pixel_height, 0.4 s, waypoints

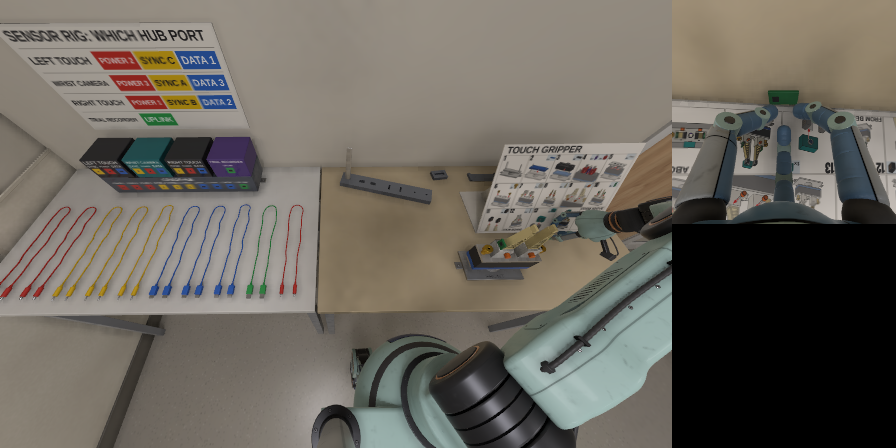R 749 663 386, -6 93 36, -91 -20 35, 22, tips 0 -17 147, 17 10 147, -17 10 147. Base. Head 0 58. Camera 705, 0 85 53, 100 0 0

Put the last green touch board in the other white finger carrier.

R557230041501500500484t500507500i492495500m508495500 B500500500
